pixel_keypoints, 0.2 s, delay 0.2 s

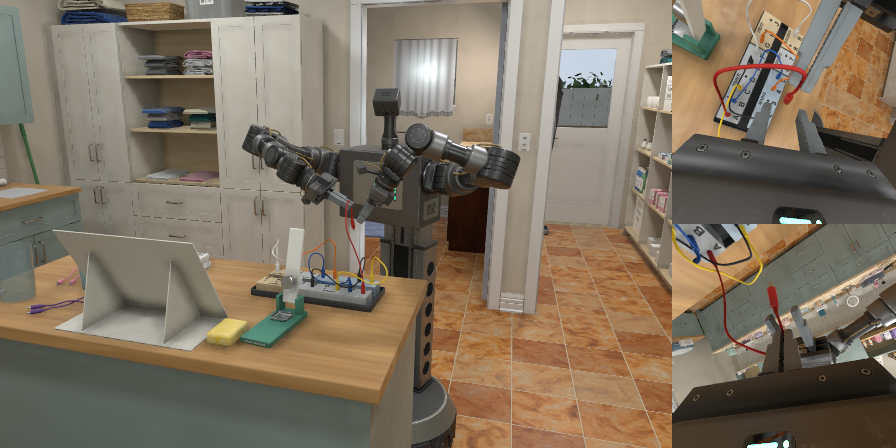R 37 -58 1611, 84 52 -16, 43 -45 78, 3. L 78 -23 1609, -50 74 45, 18 -42 89, 35. Base. Camera 631, 0 -97 -25

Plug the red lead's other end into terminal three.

R478439500510473498514467502 L535448511517488511515501511 B500500500
